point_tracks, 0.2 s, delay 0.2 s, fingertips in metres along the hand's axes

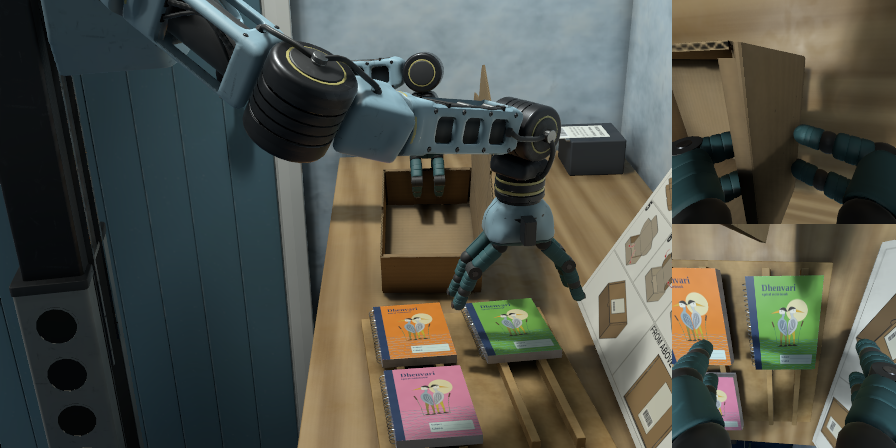R 231 89 1049, 5 91 40, 100 -7 5, 112, tips 18 -75 126, 19 76 125, -19 76 125, -19 -77 125. L 160 -41 1417, 6 97 22, 7 -22 97, 13, tips 19 15 107, 19 -14 108, -19 -14 108, -19 14 108. Base. Camera 610, -5 -91 -40
0: (517.8, 206.1, 1.000)
1: (463.4, 296.0, 1.046)
2: (564.3, 288.0, 1.052)
3 thumb: (0.018, -0.075, 0.126)
4 index: (0.019, 0.076, 0.125)
5 middle: (-0.019, 0.076, 0.125)
6 ring: (-0.019, -0.077, 0.125)
10: (424.6, 130.7, 1.391)
11: (426.7, 197.8, 1.433)
12: (427.4, 201.5, 1.400)
13 thumb: (0.019, 0.015, 0.107)
14 index: (0.019, -0.014, 0.108)
15 middle: (-0.019, -0.014, 0.108)
16 ring: (-0.019, 0.014, 0.108)
base: (0.000, 0.000, 0.000)

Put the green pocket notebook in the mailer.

0: (517.3, 230.8, 1.014)
1: (463.9, 318.7, 1.059)
2: (563.4, 310.3, 1.065)
3 thumb: (0.018, -0.065, 0.131)
4 index: (0.019, 0.065, 0.131)
5 middle: (-0.019, 0.066, 0.131)
6 ring: (-0.019, -0.067, 0.131)
10: (403.7, 80.3, 1.425)
11: (419.6, 147.7, 1.454)
12: (420.3, 146.4, 1.402)
13 thumb: (0.019, 0.024, 0.109)
14 index: (0.019, -0.024, 0.109)
15 middle: (-0.019, -0.025, 0.109)
16 ring: (-0.019, 0.025, 0.109)
